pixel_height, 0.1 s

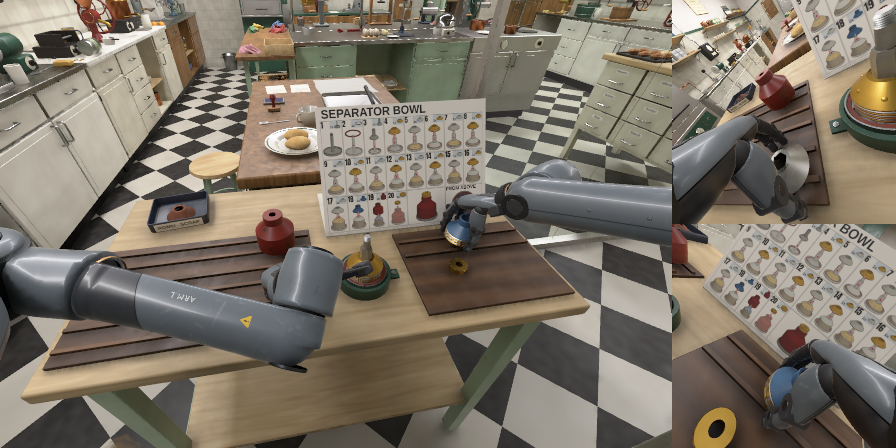R 284 459 511, -10 99 -3, -36 -1 93, 66, tips 20 11 126, 27 87 126, 6 100 125, -16 84 121. L -77 470 330, 0 100 2, 57 2 -82, 80, tips 16 2 123, 28 -94 125, 6 -95 124, -13 -40 67. Base. Head 3 40. Camera 493, 0 64 77, 100 0 0

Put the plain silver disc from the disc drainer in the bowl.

R458234036500500500485t500510500i499497500m500500500r500496500 L293304023500500500490t500494500i500505500m500505500r500500500 B500500500 E499500
